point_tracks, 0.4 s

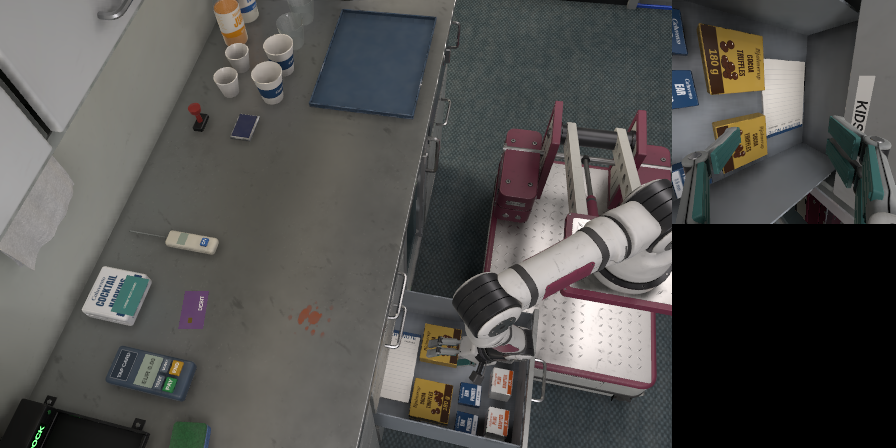R 294 352 1549, -52 30 80, -82 -44 -37, 94. Camera 2047, -10 -51 -86
0: (477.6, 349.5, 1.453)
1: (461.0, 362.5, 1.570)
2: (429.1, 347.2, 1.528)

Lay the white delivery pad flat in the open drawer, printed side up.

0: (486.1, 345.1, 1.409)
1: (470.6, 359.3, 1.527)
2: (435.5, 342.6, 1.486)
